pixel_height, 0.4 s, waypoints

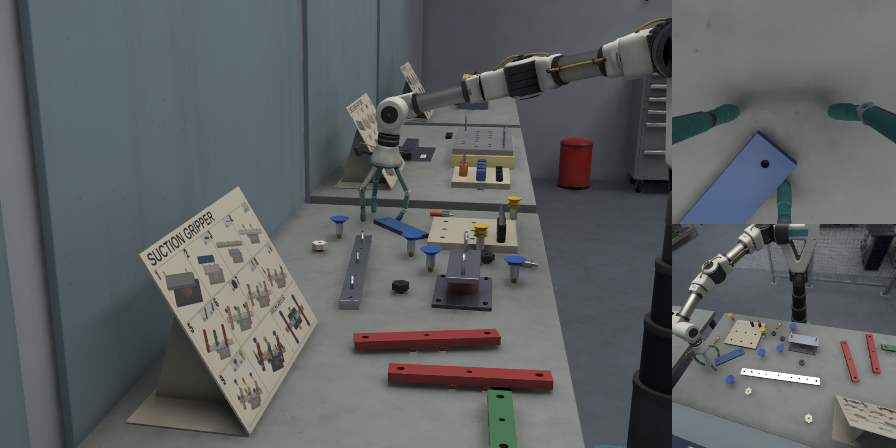R 117 585 2152, -11 99 5, 76 5 65, 97, tips 0 -56 200, 48 28 200, -46 27 200. Base. Camera 603, 0 27 96, 100 0 0

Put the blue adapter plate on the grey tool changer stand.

R373215018500500500499t500500500i500500500m500498500 B500500500
